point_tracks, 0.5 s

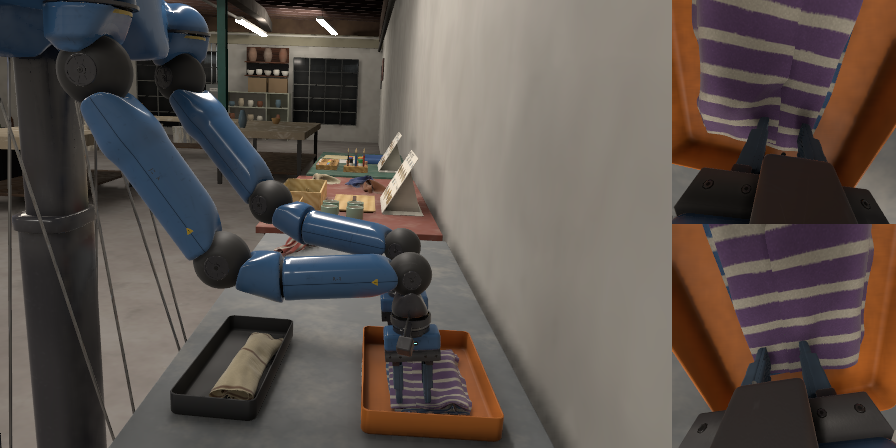R 138 303 1031, 6 97 22, 100 -4 -6, 39. L 146 263 1211, 6 97 22, -100 5 6, 39. Base. Camera 1342, 4 -97 -22
0: (410.2, 329.8, 1.005)
1: (395.6, 393.0, 1.033)
2: (428.6, 392.1, 1.029)
10: (402.8, 294.2, 1.185)
11: (390.6, 348.8, 1.213)
12: (418.8, 347.9, 1.210)
base: (0.000, 0.000, 0.000)

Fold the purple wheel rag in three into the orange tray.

0: (409.1, 330.2, 1.005)
1: (396.0, 393.4, 1.033)
2: (426.1, 392.6, 1.029)
10: (399.7, 294.7, 1.186)
11: (390.7, 349.5, 1.214)
12: (416.0, 348.0, 1.210)
